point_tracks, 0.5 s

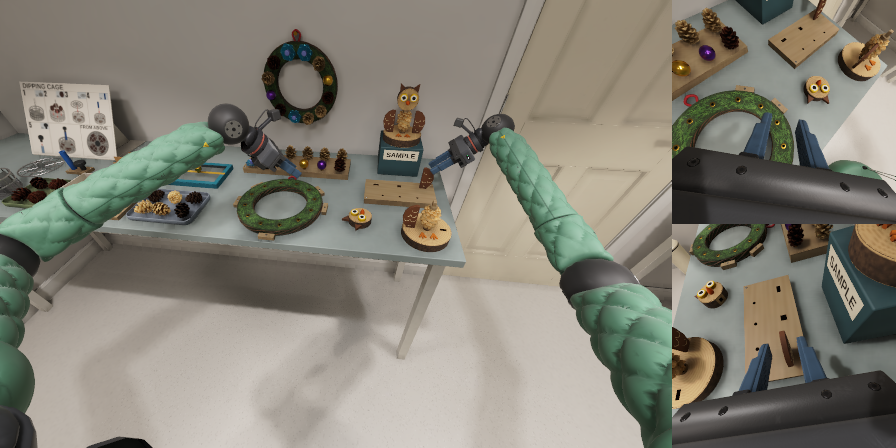R 336 -196 917, -73 43 53, 13 -67 73, 34. L -121 -154 760, 59 35 72, 45 60 -66, 32. Base. Camera 586, 0 -74 -68
0: (467.4, 145.6, 0.854)
1: (433.9, 170.2, 0.897)
2: (431.8, 162.1, 0.937)
10: (258.9, 145.2, 0.673)
11: (295.9, 173.3, 0.743)
12: (289.6, 164.7, 0.777)
base: (0.000, 0.000, 0.000)

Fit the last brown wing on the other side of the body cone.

0: (464.0, 150.0, 0.865)
1: (430.8, 173.2, 0.913)
2: (429.2, 166.9, 0.943)
10: (259.4, 145.5, 0.673)
11: (296.3, 173.5, 0.743)
12: (290.0, 164.9, 0.777)
